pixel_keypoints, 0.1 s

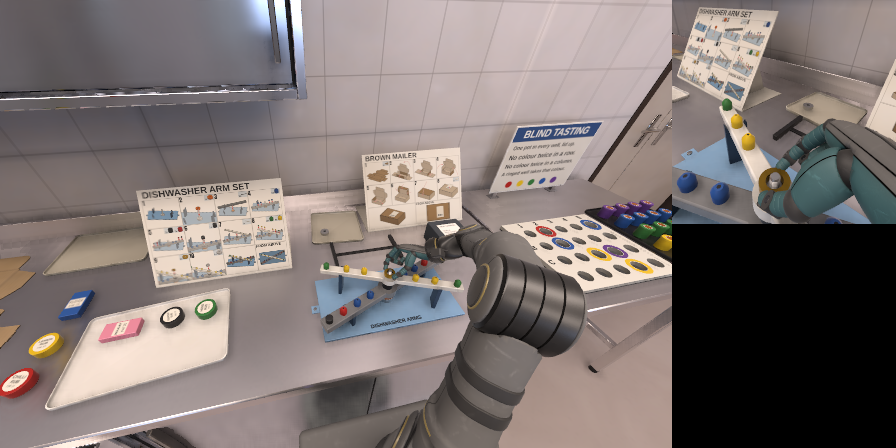R 150 129 668, -56 80 23, -47 -53 71, 14, tips 13 21 104, 13 58 105, 5 38 52. Base. Camera 620, 0 -80 -61

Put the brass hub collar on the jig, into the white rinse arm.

R580520506555575514551568499t500501500i500500500m500500500 B500500500
